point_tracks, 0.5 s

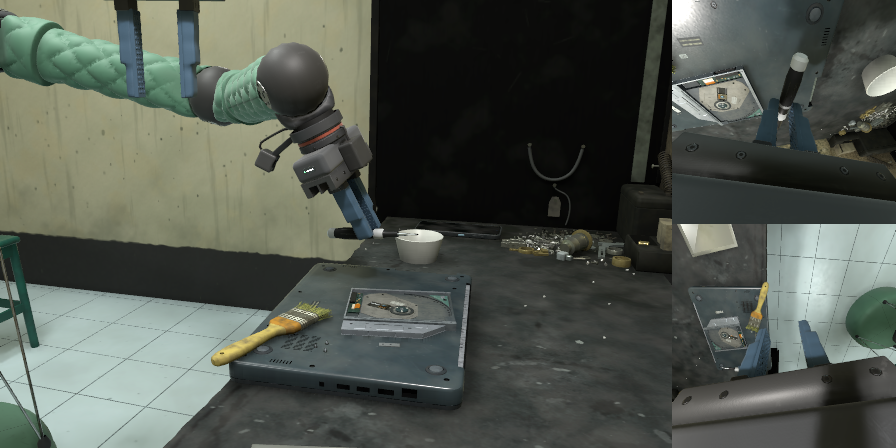R -156 -126 537, -1 97 24, -100 -1 1, 36. L 40 2 784, 45 86 25, 43 -46 78, 14. Camera 292, 0 -97 -24
0: (152.7, -61.6, 0.508)
1: (192.7, 83.4, 0.537)
2: (130.2, 82.8, 0.537)
10: (324.1, 142.9, 0.753)
11: (370.6, 218.5, 0.797)
12: (360.3, 230.5, 0.770)

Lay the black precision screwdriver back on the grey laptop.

0: (153.0, -61.4, 0.508)
1: (192.9, 83.5, 0.537)
2: (130.3, 83.0, 0.538)
10: (340.9, 159.6, 0.754)
11: (368.9, 242.4, 0.797)
12: (369.3, 247.6, 0.777)
